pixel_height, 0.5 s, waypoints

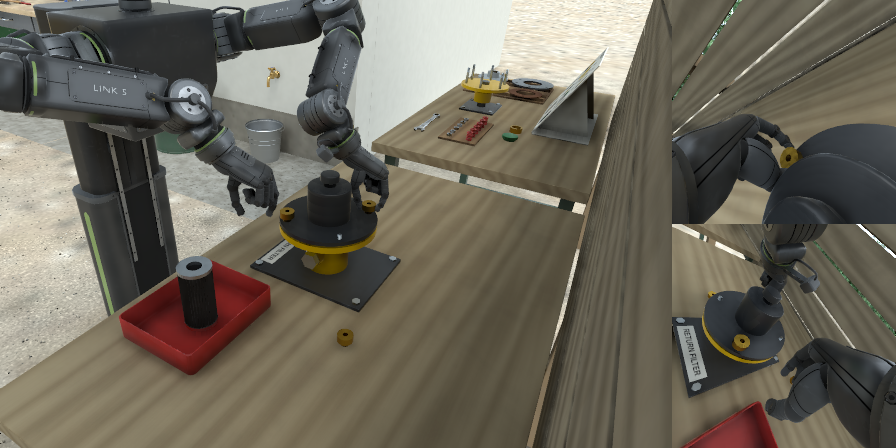R -121 392 694, 0 100 0, 100 0 1, 21, tips 12 15 104, 12 63 105, 5 36 62, -8 34 55, -18 32 50. L 82 439 819, 0 100 1, -100 0 0, 10, tips 15 -23 105, 22 -55 105, 6 -37 54, -8 -33 49, -18 -33 44. Base. Camera 572, 2 51 86, 100 -4 0

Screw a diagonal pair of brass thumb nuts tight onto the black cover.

R254209180500500500501t500500500i500500500m500501500r500500500l500500500 L368203135498554501490t504473489i495522491m500499498r500498498l500498498 B500500500
